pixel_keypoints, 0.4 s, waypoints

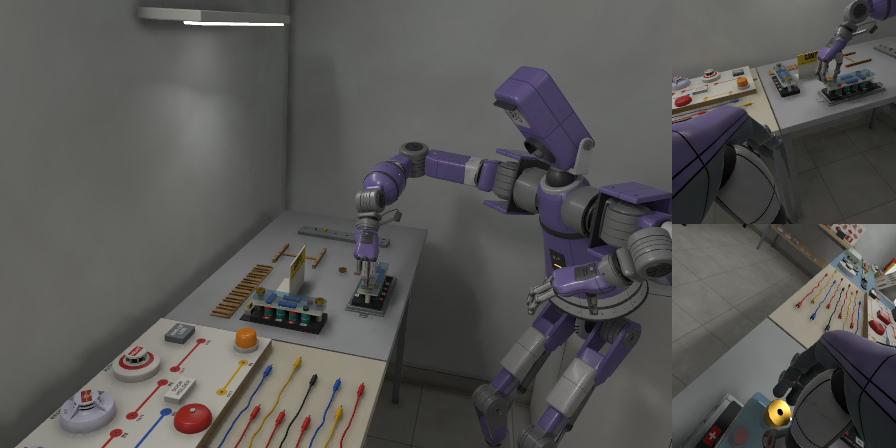R 89 156 1535, -5 94 34, -13 33 -93, 32, tips 15 23 124, 23 70 126, 6 71 125, -10 40 66. L 459 164 1125, 6 71 70, 97 14 -21, 96, tips 15 12 123, 21 -106 124, 4 -106 125, -13 -107 122. Base. Camera 1582, 5 -94 -35

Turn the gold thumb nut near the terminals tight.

R534523500524578498538589502t500500500i500500500r500500500 L739561500754627500694612500 B500500500
